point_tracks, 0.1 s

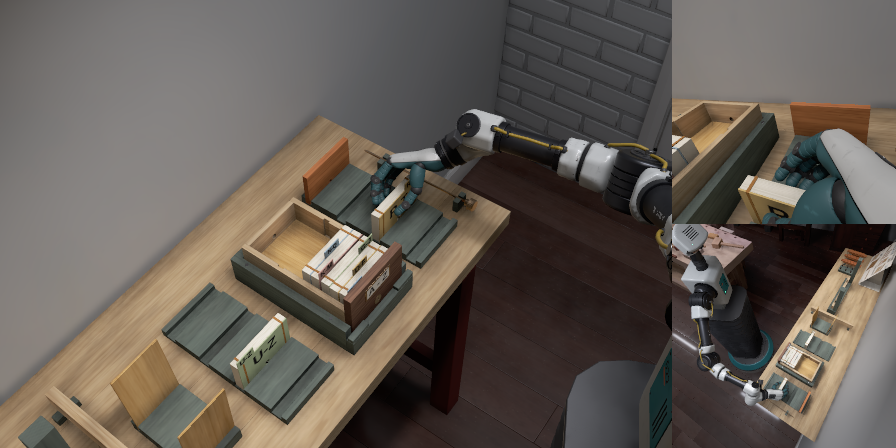R 102 -39 1557, -41 89 18, -83 -45 33, 33, tips 15 23 124, 21 71 126, 4 71 125, -12 72 122, -28 74 110. Base. Camera 2123, -6 -63 -78
0: (413.8, 146.3, 1.535)
1: (399.2, 208.7, 1.548)
2: (375.9, 196.8, 1.566)
3: (0.015, 0.023, 0.124)
4: (0.021, 0.071, 0.126)
5: (0.004, 0.071, 0.125)
6: (-0.012, 0.072, 0.122)
7: (-0.028, 0.074, 0.110)
base: (0.000, 0.000, 0.000)

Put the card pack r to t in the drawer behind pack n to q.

0: (413.5, 145.9, 1.535)
1: (397.2, 207.5, 1.549)
2: (377.1, 197.1, 1.564)
3: (0.015, 0.028, 0.124)
4: (0.021, 0.065, 0.126)
5: (0.004, 0.066, 0.125)
6: (-0.012, 0.067, 0.122)
7: (-0.028, 0.069, 0.110)
